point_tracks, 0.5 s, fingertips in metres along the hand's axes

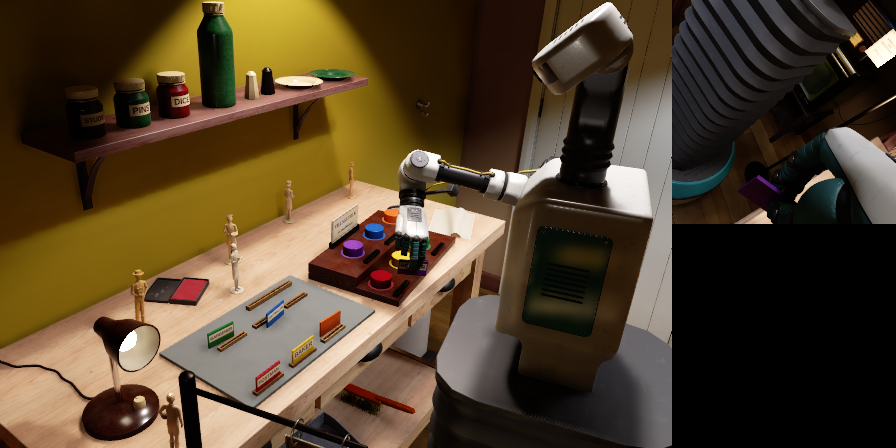R 188 96 1408, -10 93 35, 1 35 -94, 0, tips 15 40 124, 24 55 126, 7 55 125, -10 43 56, -22 42 51. Base. Camera 1684, 2 -91 -42
0: (419.7, 216.4, 1.366)
1: (411.7, 261.0, 1.418)
2: (412.9, 264.4, 1.399)
3 thumb: (0.015, 0.040, 0.124)
4 index: (0.024, 0.055, 0.126)
5 middle: (0.007, 0.055, 0.125)
6 ring: (-0.010, 0.043, 0.056)
7 little: (-0.022, 0.042, 0.051)
base: (0.000, 0.000, 0.000)

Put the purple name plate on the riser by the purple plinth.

0: (420.0, 216.3, 1.368)
1: (412.0, 260.9, 1.419)
2: (413.1, 264.3, 1.400)
3 thumb: (0.016, 0.051, 0.121)
4 index: (0.023, 0.050, 0.124)
5 middle: (0.006, 0.049, 0.123)
7 little: (-0.021, 0.042, 0.051)
base: (-0.014, -0.026, 0.049)
